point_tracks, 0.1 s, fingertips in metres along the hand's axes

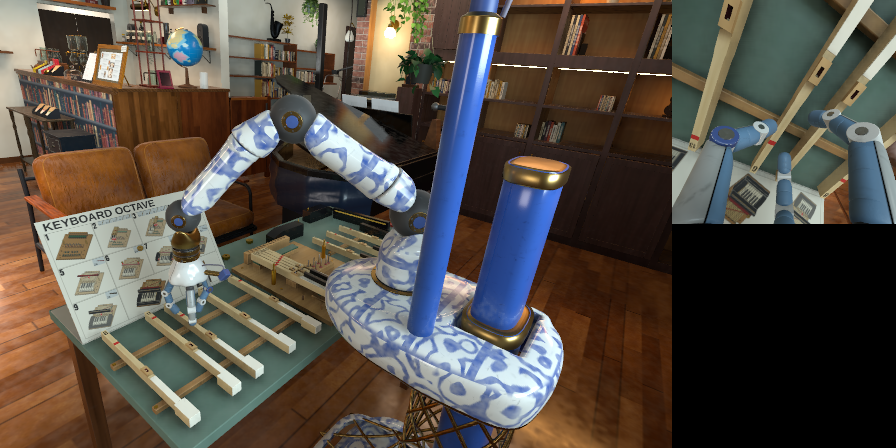R -357 214 937, -7 92 38, -61 26 -75, 48, tips 0 -18 146, 34 20 147, -34 20 147. Base. Camera 650, 8 -92 -38
0: (187.1, 266.8, 0.891)
1: (202.7, 303.6, 0.963)
2: (177.9, 315.6, 0.911)
3 thumb: (0.000, -0.018, 0.146)
4 index: (0.034, 0.020, 0.147)
5 middle: (-0.034, 0.020, 0.147)
base: (0.000, 0.000, 0.000)

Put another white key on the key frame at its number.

0: (187.6, 269.0, 0.894)
1: (203.1, 305.6, 0.965)
2: (178.4, 317.6, 0.914)
5 middle: (-0.034, 0.020, 0.146)
